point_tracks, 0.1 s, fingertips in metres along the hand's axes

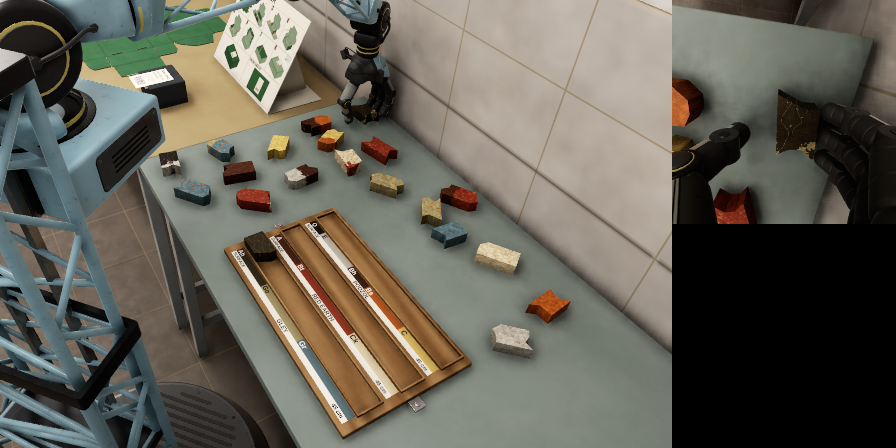R 78 -323 1593, -3 72 70, 81 -39 44, 75, tips 0 -50 176, 30 48 178, 0 48 178, -30 49 178. Base. Camera 889, 4 -73 -69
0: (365.1, 71.5, 1.509)
1: (349.1, 114.9, 1.572)
2: (375.3, 104.7, 1.614)
3 thumb: (0.000, -0.050, 0.176)
4 index: (0.030, 0.048, 0.178)
5 middle: (0.000, 0.048, 0.178)
6 ring: (-0.030, 0.049, 0.178)
base: (0.000, 0.000, 0.000)

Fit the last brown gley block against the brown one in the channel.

0: (365.2, 72.1, 1.511)
1: (351.6, 114.4, 1.577)
2: (373.1, 106.0, 1.611)
3 thumb: (0.000, -0.041, 0.176)
4 index: (0.030, 0.038, 0.178)
5 middle: (0.000, 0.038, 0.178)
6 ring: (-0.030, 0.039, 0.178)
